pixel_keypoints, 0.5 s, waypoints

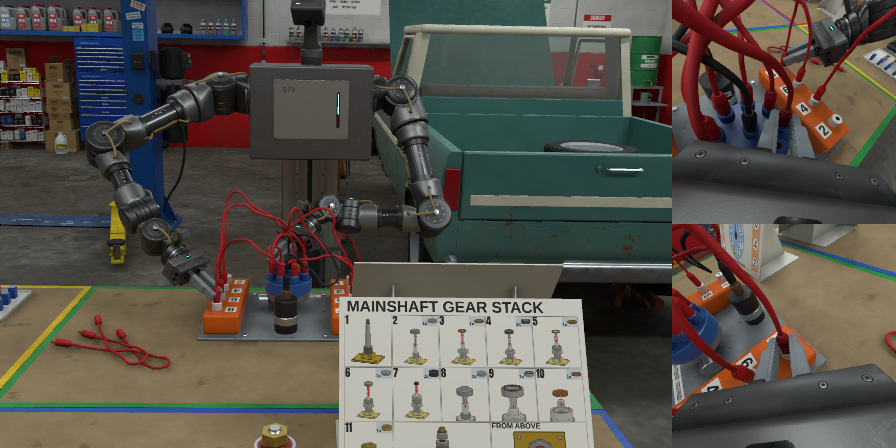R -292 164 1653, 73 63 -26, -49 22 -85, 15. L -157 94 1793, -60 64 -48, -73 -20 65, 16. Base. Camera 697, 2 -96 -26

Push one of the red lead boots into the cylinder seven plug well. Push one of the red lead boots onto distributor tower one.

R341547501381590505368599498 L471502503435543506449550500
